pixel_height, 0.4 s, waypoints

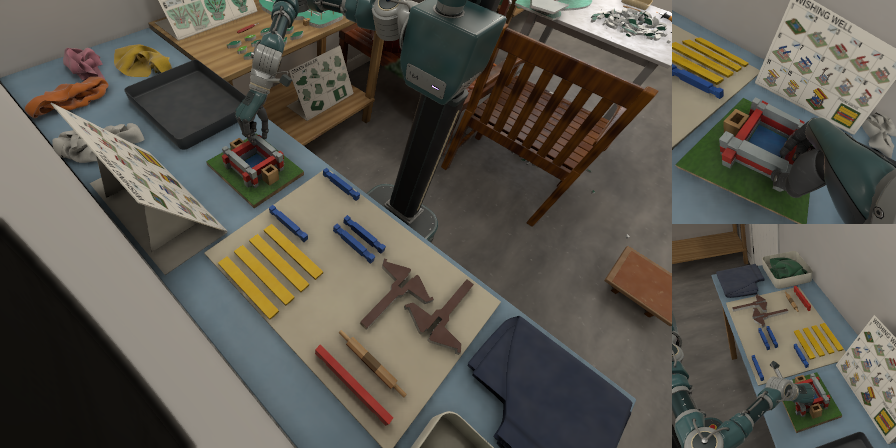R -195 750 834, 16 97 -16, -71 0 -71, 13, tips 15 27 124, 15 66 126, 6 44 74, -10 40 66, -22 39 59. Base. Camera 835, 5 82 57, 100 -6 0

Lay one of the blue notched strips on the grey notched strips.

R276144116500500500501t500500500i500500500m500500500r500500500l501500501
